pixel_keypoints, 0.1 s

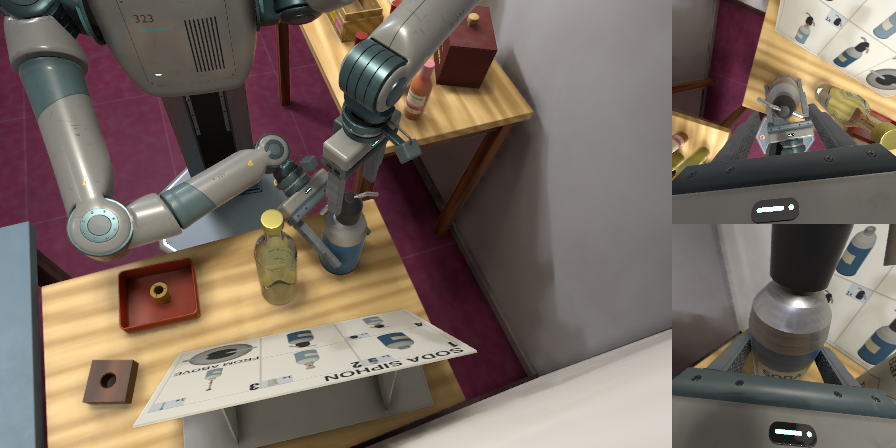R 30 48 937, 65 74 18, -63 65 -42, 92. L 29 -60 770, -7 48 87, -66 63 -40, 85. Base. Camera 922, 8 -49 -87

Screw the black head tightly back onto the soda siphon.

R477469500527508498499556502 L522390513510490506518418516 B500500500
